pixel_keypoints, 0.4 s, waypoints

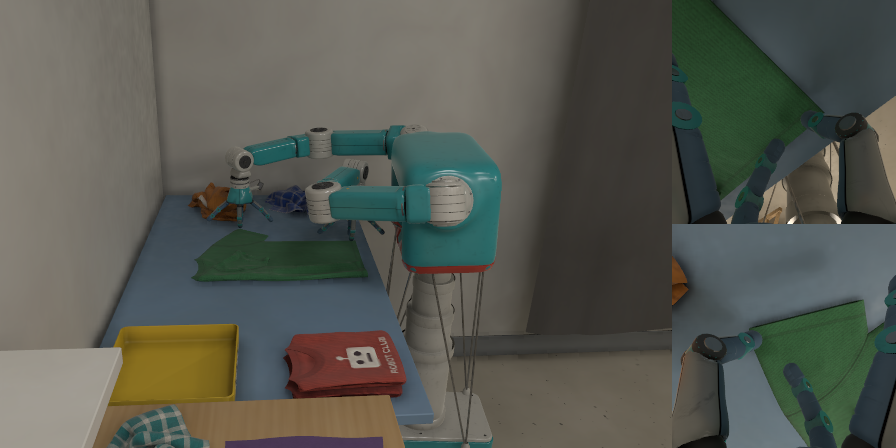R -308 -3 1917, -5 92 38, 9 38 -92, 30, tips 0 -35 123, 97 0 107, 0 8 123, -98 0 106. L 47 38 1872, -4 92 38, -9 -38 92, 25, tips 0 30 124, 99 0 106, 0 -8 123, -98 0 106. Base. Camera 786, 4 -92 -38

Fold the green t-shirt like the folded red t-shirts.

R401454504403500506401511501t500500500i501500499m500500500r500500500 L517472504514518508516530504t500501500i501500498m500500500r501500500 B500500500
